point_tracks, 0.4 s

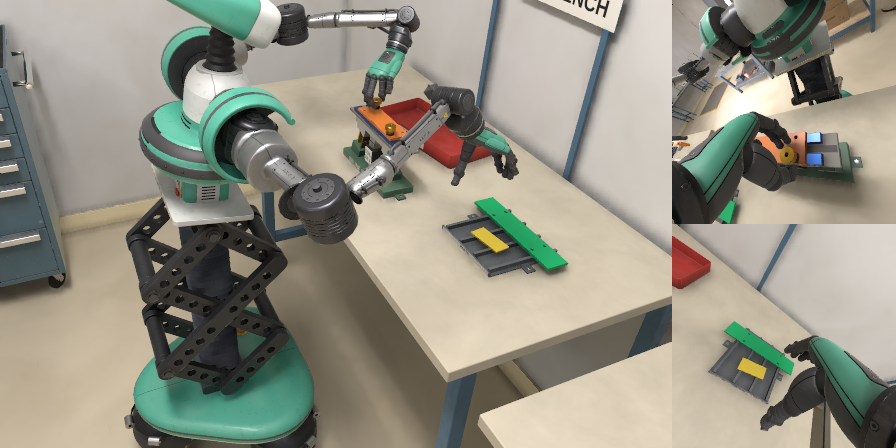R 304 -104 1325, -2 81 59, 92 -22 33, 96, tips 15 -12 123, 21 106 124, 4 106 125, -13 107 122, -28 104 102. L 111 -336 1687, -2 81 58, 61 -45 65, 33, tips 15 -23 124, 24 -71 125, 7 -71 125, -10 -40 66, -22 -39 59. Base. Camera 1750, 2 -81 -58
0: (487.5, 122.9, 1.255)
1: (455.1, 179.4, 1.305)
2: (501.0, 168.7, 1.344)
3: (0.015, -0.012, 0.123)
4: (0.021, 0.106, 0.124)
5: (0.004, 0.106, 0.125)
6: (-0.013, 0.107, 0.122)
7: (-0.028, 0.104, 0.102)
10: (378.6, 55.9, 1.617)
11: (381.6, 95.7, 1.704)
12: (370.4, 102.1, 1.670)
13: (0.015, -0.023, 0.124)
14: (0.024, -0.071, 0.125)
15: (0.007, -0.071, 0.125)
16: (-0.010, -0.040, 0.066)
17: (-0.022, -0.039, 0.059)
base: (0.000, 0.000, 0.000)

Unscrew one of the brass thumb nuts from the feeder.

0: (487.5, 122.9, 1.254)
1: (455.2, 179.5, 1.305)
2: (501.0, 168.8, 1.344)
10: (379.0, 55.9, 1.618)
11: (380.2, 96.4, 1.702)
12: (371.8, 101.3, 1.675)
13: (0.015, -0.028, 0.124)
14: (0.024, -0.062, 0.125)
15: (0.007, -0.062, 0.125)
17: (-0.021, -0.039, 0.059)
